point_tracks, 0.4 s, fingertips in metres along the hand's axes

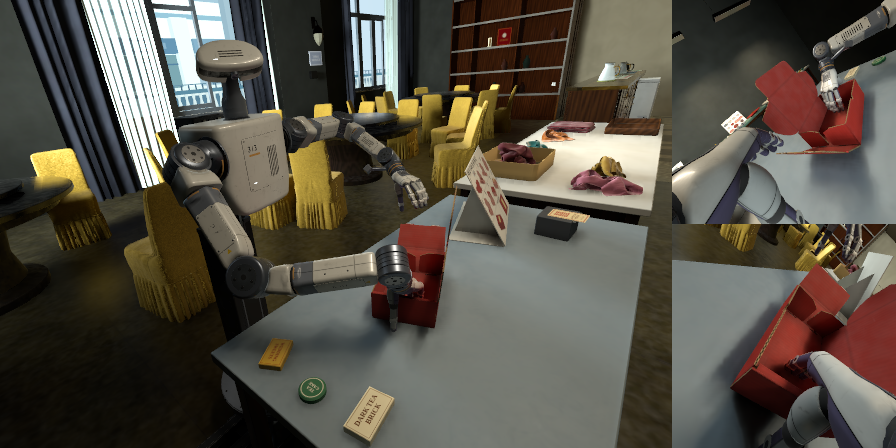R 166 231 884, 8 93 35, 42 -35 84, 96, tips 15 -12 123, 21 106 124, 4 107 125, -13 107 122, -28 103 103. L 257 -60 1194, 22 98 1, -27 5 96, 96, tips 15 12 123, 21 -106 124, 4 -106 125, -13 -107 122, -28 -101 104. Base. Camera 597, -8 -91 -40
0: (398.3, 271.3, 0.841)
1: (392.9, 325.6, 0.835)
2: (404.5, 299.9, 0.932)
3 thumb: (0.015, -0.012, 0.123)
4 index: (0.021, 0.106, 0.124)
5 middle: (0.004, 0.107, 0.125)
6 ring: (-0.013, 0.107, 0.122)
7 little: (-0.028, 0.103, 0.103)
10: (400.8, 172.5, 1.193)
11: (400.8, 207.5, 1.250)
12: (416.5, 204.1, 1.138)
13 thumb: (0.015, 0.012, 0.123)
14 index: (0.021, -0.106, 0.124)
15 middle: (0.004, -0.106, 0.125)
16 ring: (-0.013, -0.107, 0.122)
17 little: (-0.028, -0.101, 0.104)
base: (0.000, 0.000, 0.000)

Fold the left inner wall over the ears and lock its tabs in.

0: (399.0, 276.9, 0.852)
1: (391.7, 330.8, 0.839)
2: (403.3, 307.0, 0.939)
5 middle: (0.004, 0.103, 0.127)
7 little: (-0.028, 0.104, 0.103)
10: (401.7, 173.2, 1.194)
11: (401.6, 208.1, 1.250)
12: (417.2, 204.8, 1.138)
15 middle: (0.004, -0.107, 0.125)
17 little: (-0.028, -0.105, 0.102)
